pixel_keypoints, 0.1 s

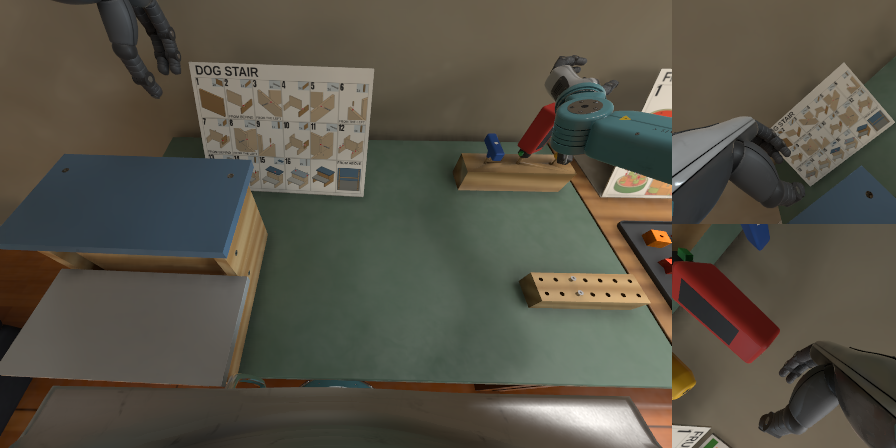R 515 -297 546, 89 -37 25, -45 -74 50, 58, tips 15 10 125, 21 83 125, 4 83 126. L -233 -199 363, 0 55 83, -2 83 -55, 40, tips 15 -19 124, 21 -74 125, 4 -75 125. Base. Camera 1372, 0 -56 -83

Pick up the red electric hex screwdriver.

R710304507770296507734268507i500500500m500500500 L260114501t500500500i500500500m500500500 B500500500
